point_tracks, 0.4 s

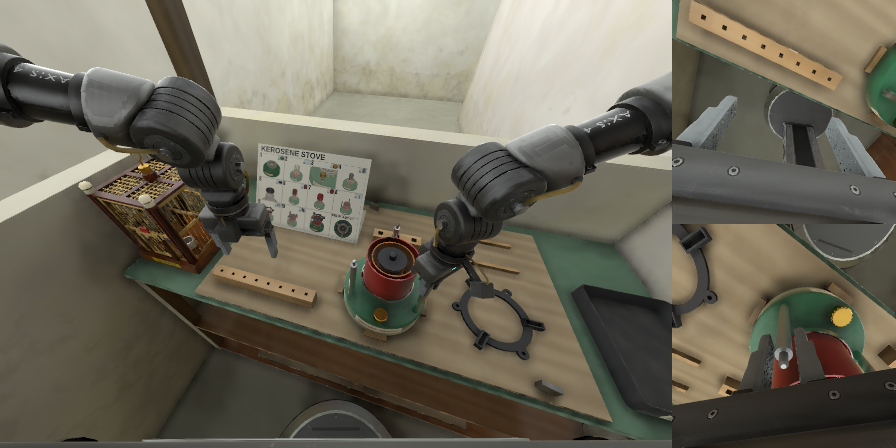R 208 141 503, 0 71 71, -87 35 -35, 23. L -190 57 496, 0 71 71, 100 6 -6, 97. Base. Head 0 45. Camera 652, 0 -70 -71
0: (445.9, 253.1, 0.419)
1: (434.3, 281.7, 0.511)
2: (420.5, 290.3, 0.496)
10: (231.2, 208.1, 0.411)
11: (275.0, 250.6, 0.492)
12: (223.6, 247.3, 0.499)
base: (0.000, 0.000, 0.000)
head: (-0.002, 0.789)

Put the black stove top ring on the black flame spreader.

0: (448.0, 250.0, 0.412)
1: (436.4, 279.2, 0.504)
2: (421.3, 288.5, 0.488)
10: (231.2, 208.1, 0.411)
11: (275.0, 250.7, 0.492)
12: (223.6, 247.4, 0.499)
